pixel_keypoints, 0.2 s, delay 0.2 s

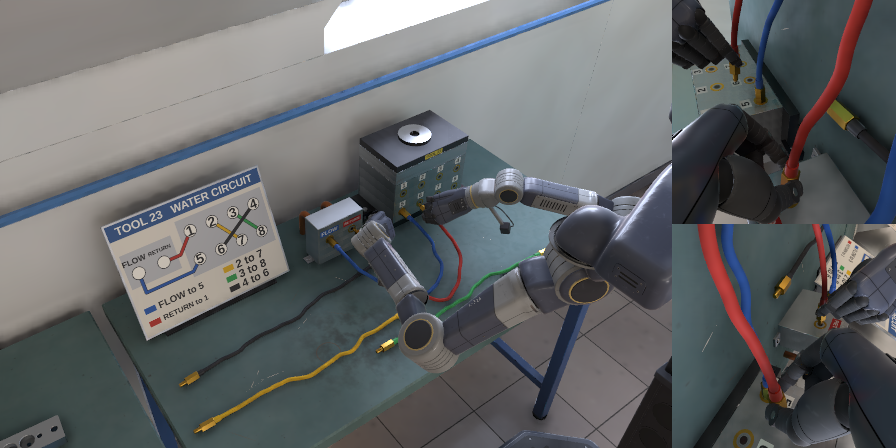R 247 -31 1741, -41 -4 91, -81 47 -34, 3, tips 16 35 124, 17 61 125, 7 46 62, -10 43 55, -22 42 51. L 71 33 1678, -50 7 86, -82 28 -50, 3, tips 16 -34 124, 15 -60 126, 7 -45 62, -11 -43 55, -22 -42 50. Base. Camera 1220, 0 -75 -67

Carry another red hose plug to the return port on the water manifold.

R618483500594479499589483501t501516495i502485495m500500500r500500501l500500500 L551513501522519502527516499t500484494i503517494m500500500r501499500l501500500 B500500500
